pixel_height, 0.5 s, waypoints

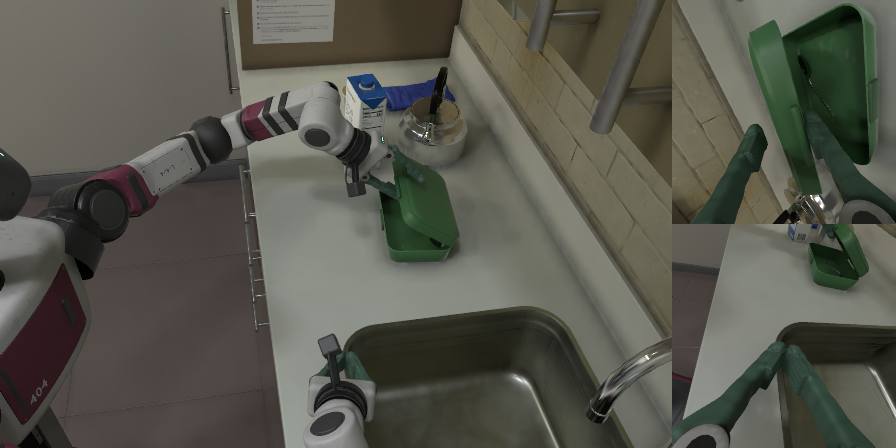R 41 802 526, 8 50 86, 100 0 -9, 0. L 157 754 885, 79 62 2, -62 79 -1, 40. Camera 875, 2 70 72, 100 -3 0

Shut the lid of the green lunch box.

R344362073 L403186113499497520520
